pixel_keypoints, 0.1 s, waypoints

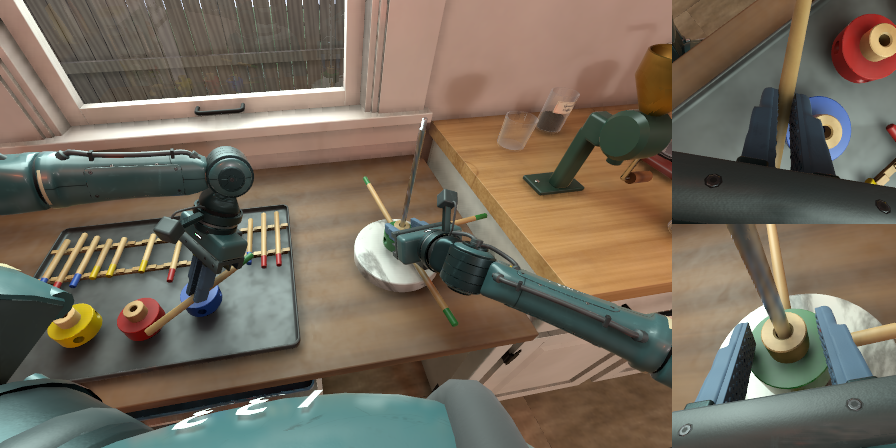R 136 5 633, -24 -27 93, 96 -19 19, 46. L -226 109 506, -35 88 31, -76 -47 46, 11. Base. Head 21 45. Camera 554, 0 -71 -71

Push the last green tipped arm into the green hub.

R609525515552511491577494509 L383479554371577527380582545 B500500500 E499500
